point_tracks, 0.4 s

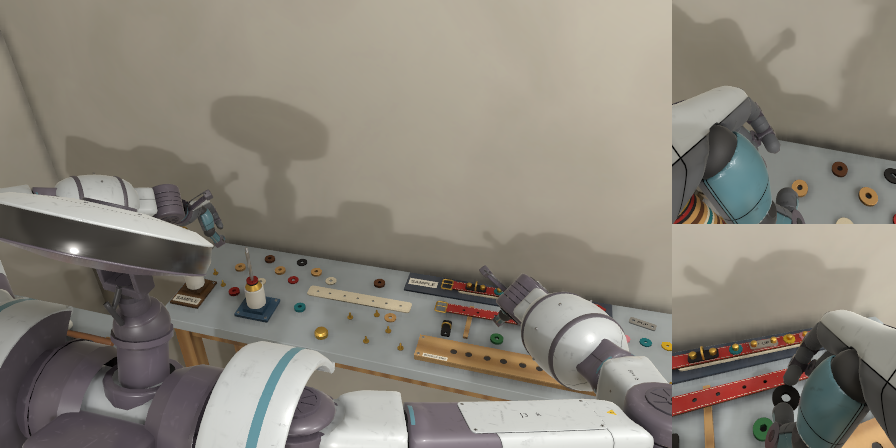R 415 216 1425, -19 56 81, 82 -37 44, 13, tips 25 34 134, 26 79 136, 9 55 79. L -320 31 1676, 47 68 57, 23 53 -82, 29, tips 24 -24 134, 24 -92 135, 9 -54 92. Camera 1934, -7 -82 -57
0: (531.9, 290.3, 1.327)
1: (504.3, 316.7, 1.417)
2: (513.9, 310.6, 1.432)
3: (0.025, 0.034, 0.134)
4: (0.026, 0.079, 0.136)
5: (0.009, 0.055, 0.079)
10: (195.3, 204.4, 1.608)
11: (221.6, 238.9, 1.656)
12: (220.4, 229.4, 1.696)
13: (0.024, -0.024, 0.134)
14: (0.024, -0.092, 0.135)
15: (0.009, -0.054, 0.092)

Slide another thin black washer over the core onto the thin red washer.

0: (495.9, 279.3, 1.343)
1: (471.8, 305.8, 1.433)
2: (477.2, 301.9, 1.443)
3: (0.024, 0.038, 0.132)
4: (0.027, 0.072, 0.133)
10: (195.1, 204.5, 1.608)
11: (221.4, 239.0, 1.657)
12: (220.2, 229.5, 1.697)
